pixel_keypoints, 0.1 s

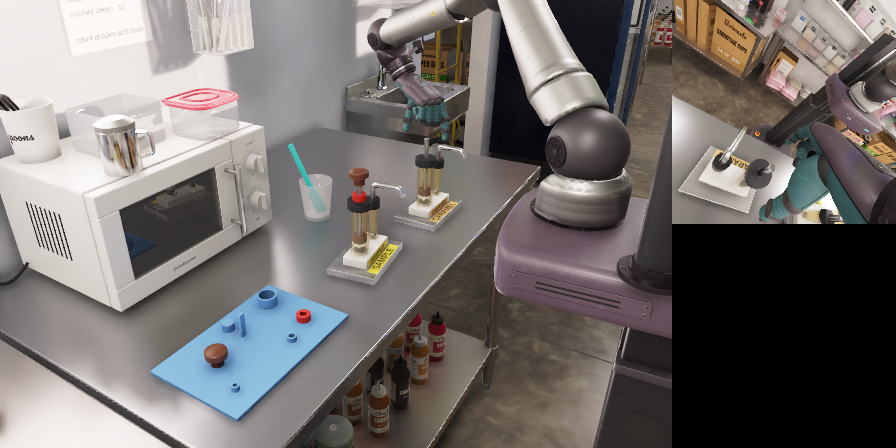R 210 -218 1340, 3 88 48, 76 29 -58, 64, tips 15 -8 124, 15 99 125, 6 43 75, -10 40 66, -21 39 59. Base. Camera 660, -3 -89 -46

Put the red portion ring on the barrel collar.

R585285471567354476593364490t500514501i500487501m500500500r500500500l500500500 B500500500
